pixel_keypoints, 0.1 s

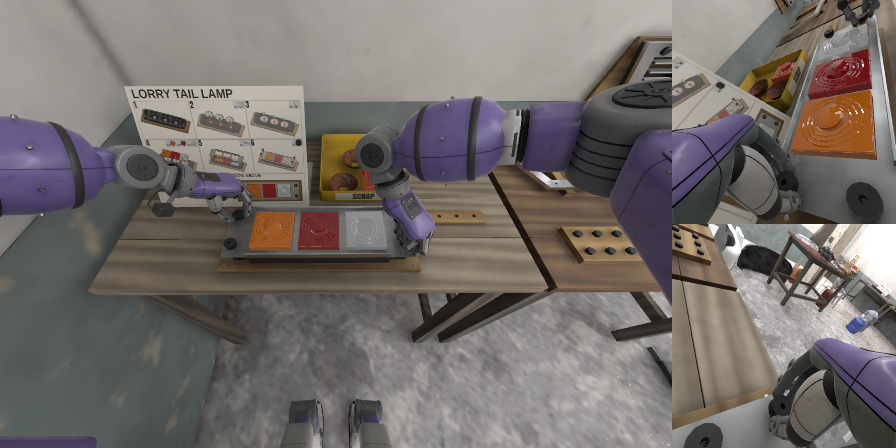R 157 39 532, 1 58 81, 66 61 -44, 18, tips 15 29 124, 24 63 125, 6 63 124, -10 42 56. L -237 -24 577, 0 58 81, -77 52 -37, 18, tips 16 -30 124, 24 -63 125, 5 -63 125, -10 -43 56. Base. Head 0 54. Camera 514, 0 -58 -81

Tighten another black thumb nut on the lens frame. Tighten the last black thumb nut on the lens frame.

R585473498566518494573530503t505522493i497489496m500494498r499501500 L381428500396486507406480494t499478492i498512496m501509496r500500500 B500500500 E500499
